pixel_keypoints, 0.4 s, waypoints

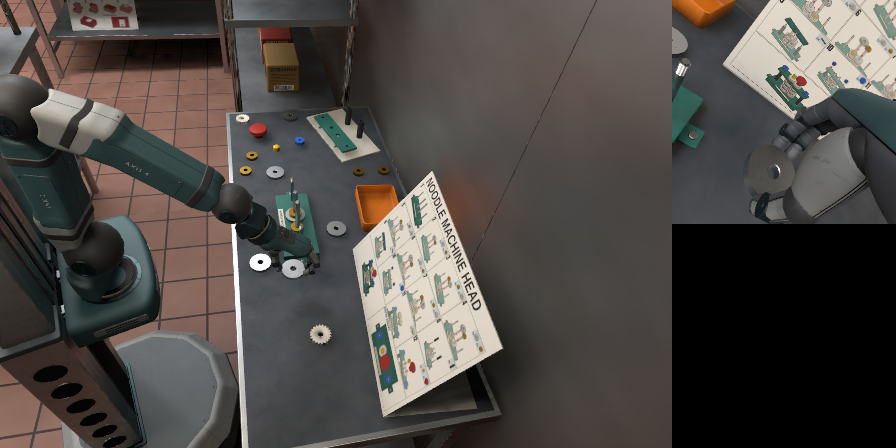R -95 97 993, -6 68 73, 100 6 4, 45, tips 15 16 124, 24 76 125, 7 75 125. Base. Camera 883, 7 -68 -73

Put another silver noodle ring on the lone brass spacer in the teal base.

R462401556451463547471458557t501516498i499492499m500493498
